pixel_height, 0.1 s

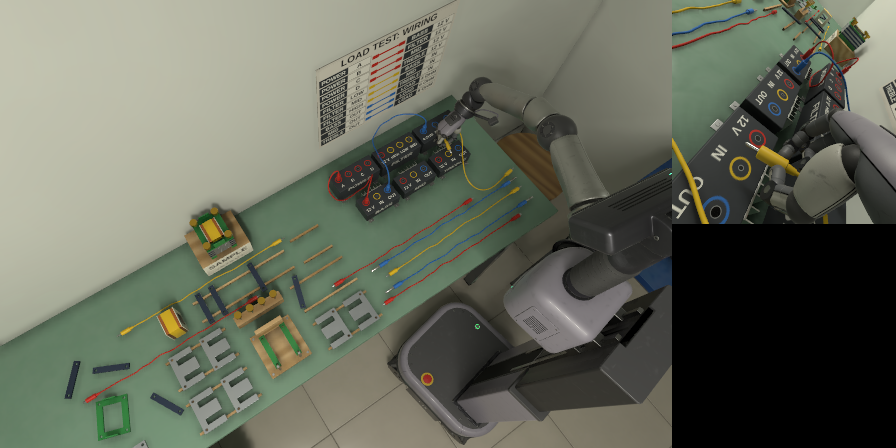R 358 1260 819, 4 99 -13, -89 -3 -46, 1, tips 14 29 89, 15 47 91, 5 37 53, -8 36 48. Base. Camera 1329, 1 92 40, 100 -1 0

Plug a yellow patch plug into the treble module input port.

R445144072509502502499t501508496i501492496m500500500r500500500 B500500500
